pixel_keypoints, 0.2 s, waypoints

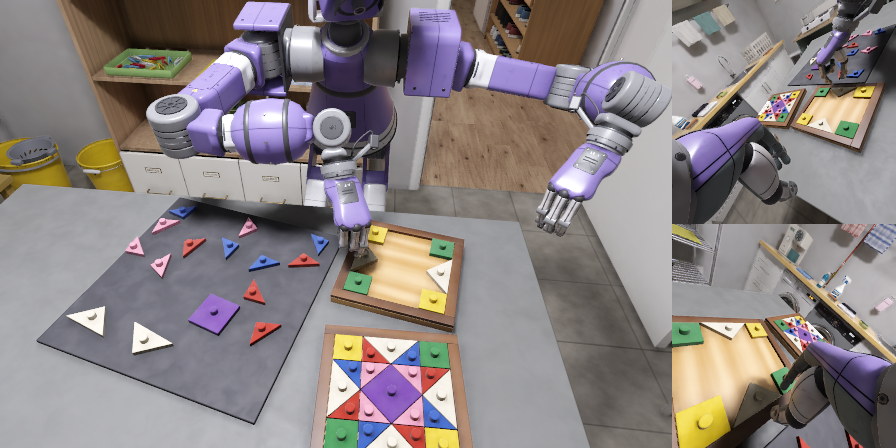R 35 40 809, -1 74 67, 28 64 -71, 14, tips 15 26 125, 15 67 126, 7 44 72, -10 40 65. L 381 -11 740, -1 74 67, 73 -45 51, 25, tips 15 -27 124, 21 -67 125, 4 -67 125, -12 -67 122. Base. Camera 638, 1 -74 -67

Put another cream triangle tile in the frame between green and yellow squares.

R495463486491526490497546484t500499500i500500500m500500501r500500500 L739405500717482498708497502t500500500i500500499m500501500r500500500 B500500500
